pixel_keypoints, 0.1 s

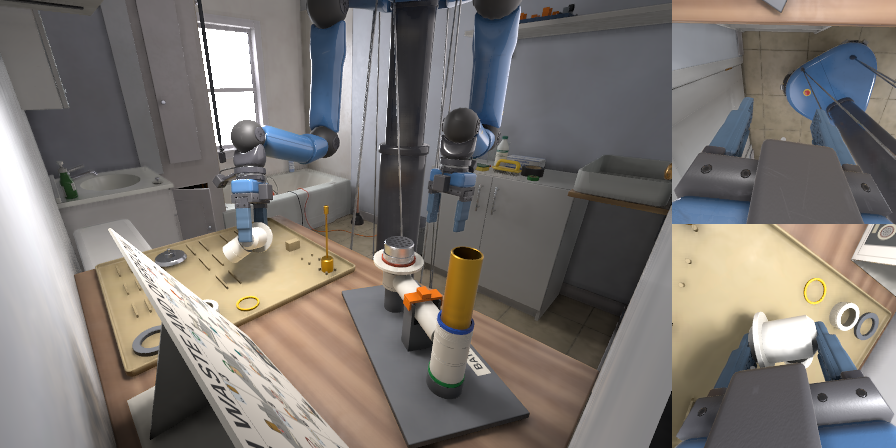R -187 26 722, 5 100 3, -20 4 -98, 68. L 264 -5 769, -5 95 30, -54 -28 80, 70. Base. Camera 1268, -1 -92 -39

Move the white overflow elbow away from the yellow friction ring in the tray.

R408436534429510507407512529 L615421500 B500500500
